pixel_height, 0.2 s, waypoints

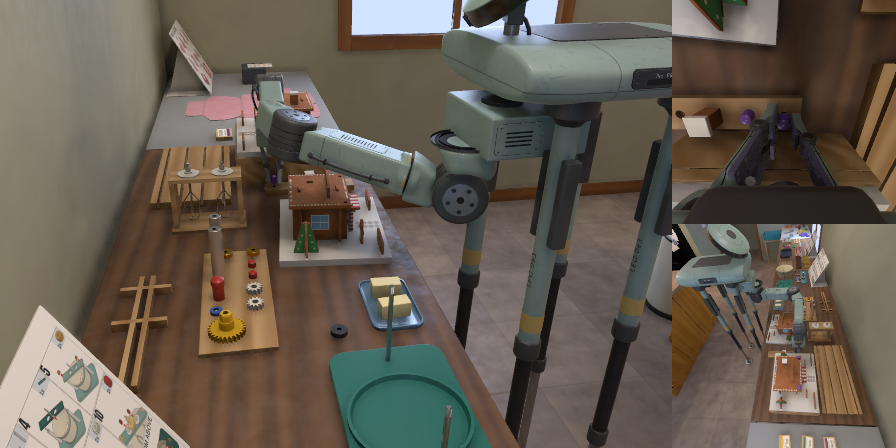R -170 627 1553, 0 100 0, -99 0 -17, 16. Base. Camera 678, 0 45 89, 100 -1 0

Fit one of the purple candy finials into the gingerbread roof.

R275164090500511500484 B500500500
